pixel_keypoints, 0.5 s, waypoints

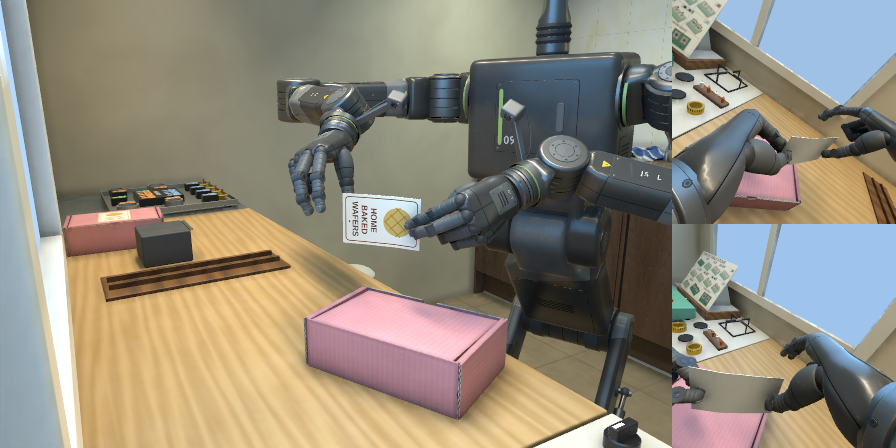R -3 -20 757, 12 96 -26, -57 -15 -81, 73, tips 16 5 126, 24 91 126, 6 95 125, -10 41 61, -22 40 55. L 111 -1 749, -84 35 41, 35 -24 91, 0, tips 13 -42 124, 17 -51 126, 5 -51 124, -10 -43 56, -22 -42 51. Base. Camera 1223, -3 -97 -24

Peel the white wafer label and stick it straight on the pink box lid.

R464383507517485507485485506t500502499i500498499m500498500r500500501l500500500 L663488510578511506575516506t505474487i503513494m501511494r500500500l501501501 B500500500
